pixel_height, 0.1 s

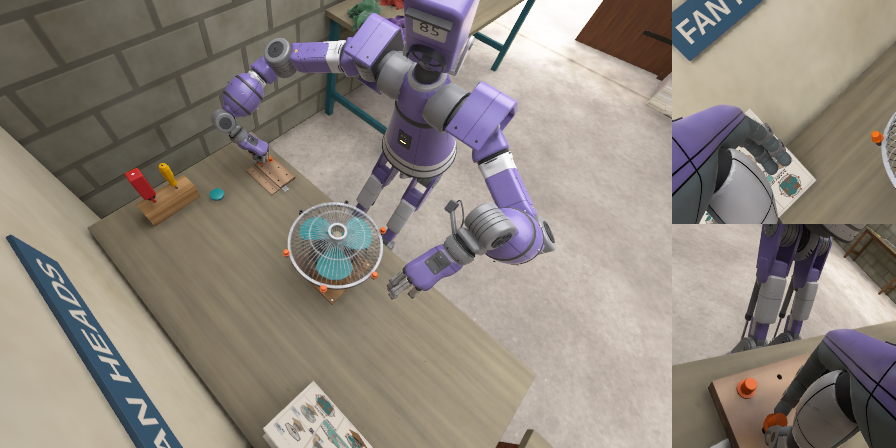R -222 991 859, 0 100 0, 99 0 -14, 2, tips 15 33 124, 16 57 125, 7 43 68, -10 40 60. L 216 680 249, -9 99 -5, 85 11 51, 64, tips 15 -7 124, 24 -86 125, 7 -87 125, -10 -40 66. Base. Camera 1040, 7 86 50, 100 -8 0

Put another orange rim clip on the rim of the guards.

R260160049500500500498t501508498i502492497m500500497r500501497 L406283359500500500501t500500500i500500500m500500500r500500500 B500500500
